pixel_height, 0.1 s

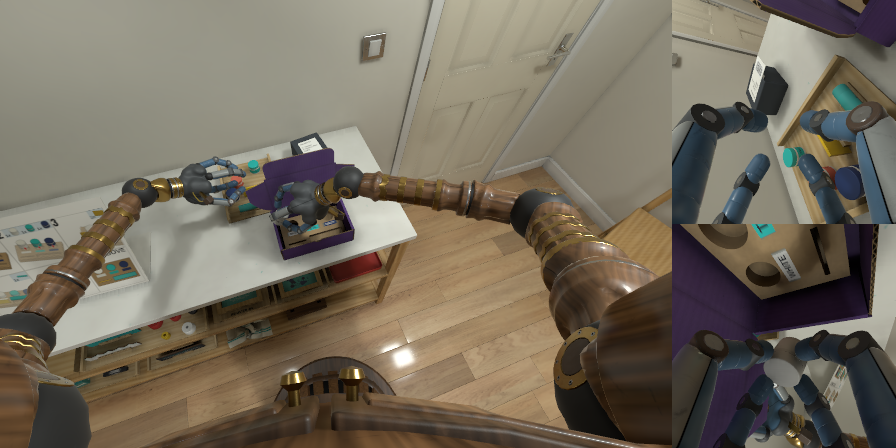R -165 780 510, -71 70 12, -59 -48 -65, 37, tips 0 -29 178, 30 -1 177, 0 28 177, -29 -1 177. L -331 773 644, 70 45 55, 36 44 -82, 53, tips 0 37 179, 36 0 179, 0 -36 179, -37 0 179. Base. Camera 919, 0 85 52, 100 0 0

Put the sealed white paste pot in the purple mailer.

R284213129515495490485t500505497i491499496m501495498r508498496 L239172133490493515501t500500500i500500500m500500500r500500500 B500500500
